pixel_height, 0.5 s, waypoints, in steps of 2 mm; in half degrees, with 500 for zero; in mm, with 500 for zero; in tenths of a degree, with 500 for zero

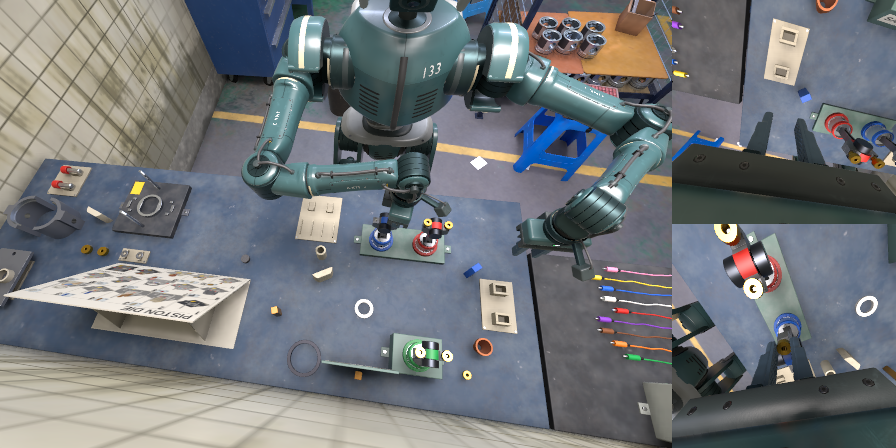R 129 698 328, 0 100 0, -29 0 -96, 19. L 407 664 226, 1 100 1, -99 1 13, 32. Base. Camera 1697, -3 91 41, 100 4 0

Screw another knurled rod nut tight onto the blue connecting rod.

R396218499500526500481 L525250517 B500500500
